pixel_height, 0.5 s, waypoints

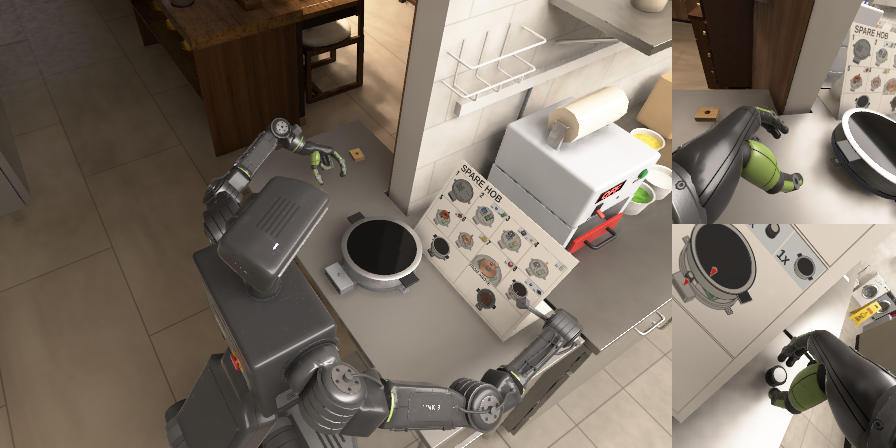R 594 1182 620, 0 100 1, 69 -1 72, 41, tips 15 21 124, 23 76 125, 6 77 125, -10 40 65, -22 39 59. L 10 1095 1124, 38 67 -63, -85 -1 -52, 62, tips 15 -8 125, 23 -85 125, 6 -86 125, -10 -40 66, -22 -40 59. Base. Camera 1205, 2 76 65, 100 -2 0

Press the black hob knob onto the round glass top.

R546335019500500500501t500497500i500499500m501498500r501500501l501500501 L331176111t500501500i500500500m500500500l501500500 B500500500
